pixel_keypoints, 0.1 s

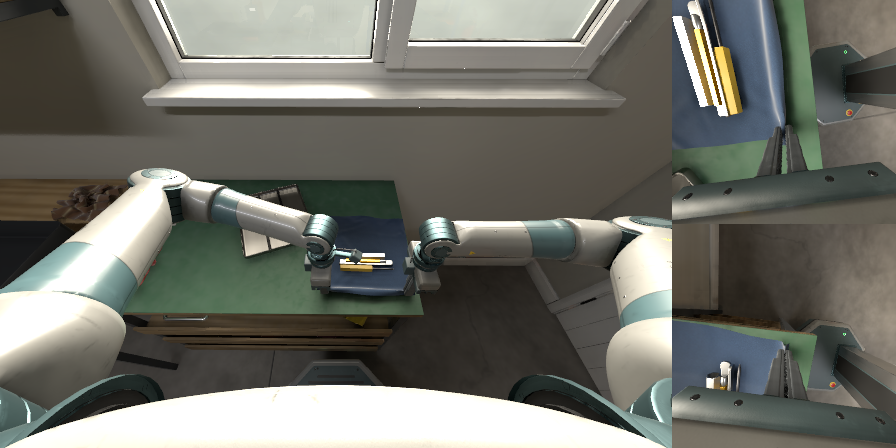R 219 201 677, 0 66 75, -3 75 -66, 2. L -35 194 684, 0 66 75, -3 75 -66, 8. Base. Head 0 52. Camera 688, 0 -61 -79

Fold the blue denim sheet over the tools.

R582544496572581476573587483 L486541500487585487488577481 B500500500 E501500
